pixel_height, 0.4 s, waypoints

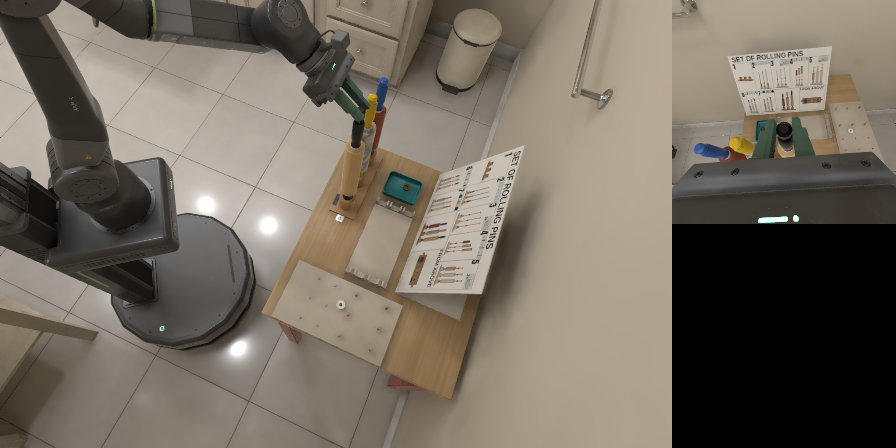R 76 640 518, 68 67 -29, -39 1 -92, 20. Base. Camera 1092, 4 92 38, 100 -4 0

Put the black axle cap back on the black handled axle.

R359116430500500500480 B500500500
